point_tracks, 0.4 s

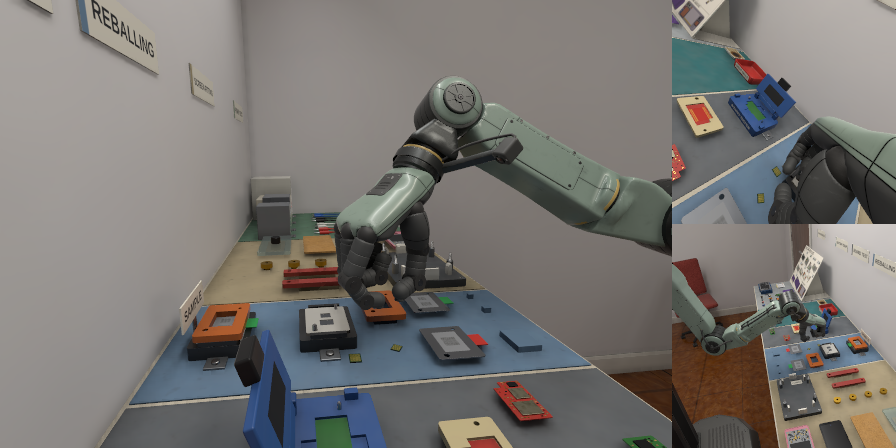R 61 96 418, 5 99 14, -86 12 -49, 5, tips 22 38 128, 24 74 130, 8 52 89, -14 49 79. Base. Camera 234, -2 -98 -20
0: (383.1, 203.2, 0.401)
1: (394.6, 301.4, 0.425)
2: (377.6, 306.3, 0.412)
3: (0.022, 0.038, 0.128)
4: (0.024, 0.074, 0.130)
5: (0.008, 0.052, 0.089)
6: (-0.014, 0.049, 0.079)
base: (0.000, 0.000, 0.000)

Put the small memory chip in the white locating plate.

0: (386.0, 211.6, 0.402)
1: (395.8, 307.1, 0.431)
2: (383.9, 314.4, 0.413)
3: (0.023, 0.039, 0.128)
5: (0.008, 0.052, 0.090)
6: (-0.013, 0.049, 0.080)
